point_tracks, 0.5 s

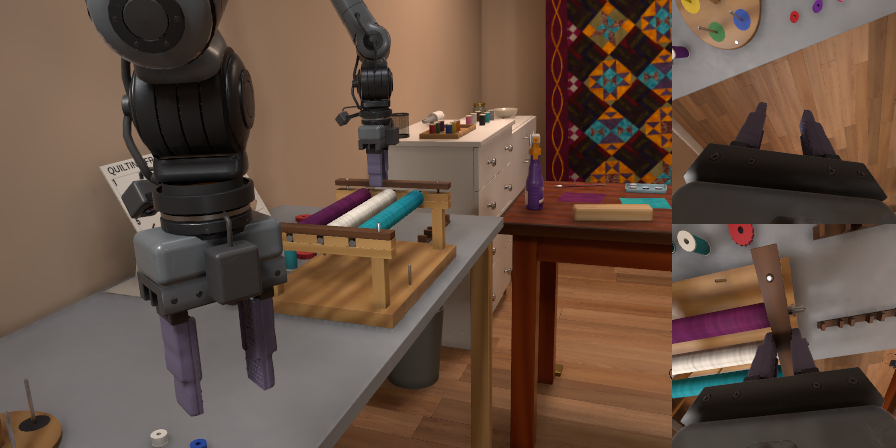R 94 -97 1444, 6 96 27, 42 -26 87, 23. L -84 118 498, 6 96 26, 82 -19 54, 48. Base. Camera 1262, -6 -96 -26
0: (375.4, 123.7, 1.412)
1: (374.0, 180.6, 1.426)
2: (381.2, 176.6, 1.463)
10: (207.1, 226.9, 0.467)
11: (264.0, 365.7, 0.516)
12: (181.8, 394.7, 0.480)
base: (0.000, 0.000, 0.000)

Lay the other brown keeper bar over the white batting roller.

0: (375.4, 129.0, 1.415)
1: (376.0, 184.7, 1.438)
2: (379.3, 182.7, 1.456)
10: (207.0, 226.9, 0.467)
11: (264.0, 365.6, 0.516)
12: (181.8, 394.7, 0.480)
